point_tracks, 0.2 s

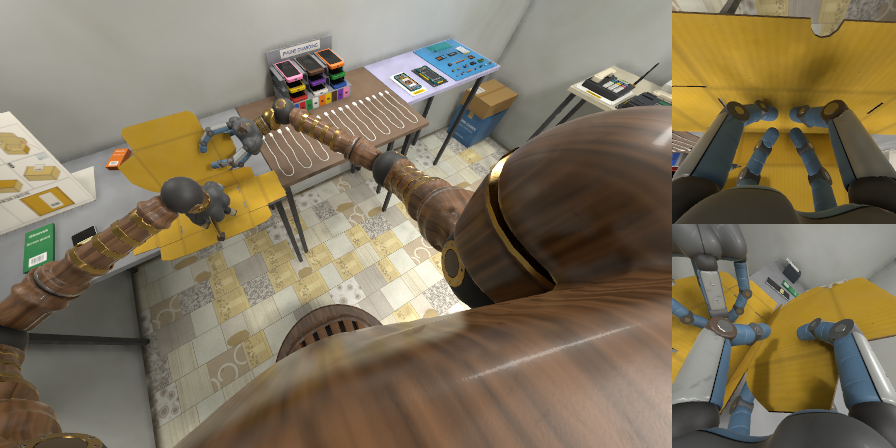R -411 -226 754, -84 55 -1, -48 -73 48, 60, tips 0 -40 179, 37 1 178, 0 40 179, -41 -3 179. L -412 -59 774, -25 2 97, -32 94 -10, 30, tips 0 24 178, 25 0 179, 0 -25 179, -25 0 179. Base. Head -26 61. Camera 1497, 0 -49 -87
0: (242.7, 136.5, 0.755)
1: (215.4, 163.0, 0.734)
2: (210.1, 149.0, 0.773)
3: (0.000, -0.040, 0.179)
4: (0.037, 0.001, 0.178)
5: (0.000, 0.040, 0.179)
6: (-0.041, -0.003, 0.179)
10: (205.0, 202.2, 0.658)
11: (213.1, 212.7, 0.772)
12: (218.4, 199.3, 0.777)
13: (0.000, 0.024, 0.178)
14: (0.025, 0.000, 0.179)
15: (0.000, -0.025, 0.179)
16: (-0.025, 0.000, 0.179)
base: (0.000, 0.000, 0.000)
head: (-0.460, 1.062)

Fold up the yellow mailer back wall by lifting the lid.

0: (244.3, 140.4, 0.759)
1: (217.7, 167.3, 0.740)
2: (212.2, 153.5, 0.778)
4: (0.036, 0.003, 0.178)
5: (0.000, 0.039, 0.178)
6: (-0.044, -0.008, 0.179)
10: (207.0, 204.6, 0.670)
11: (213.8, 216.4, 0.783)
12: (220.5, 199.5, 0.789)
13: (0.000, 0.037, 0.184)
14: (0.043, 0.007, 0.185)
base: (0.000, 0.000, 0.001)
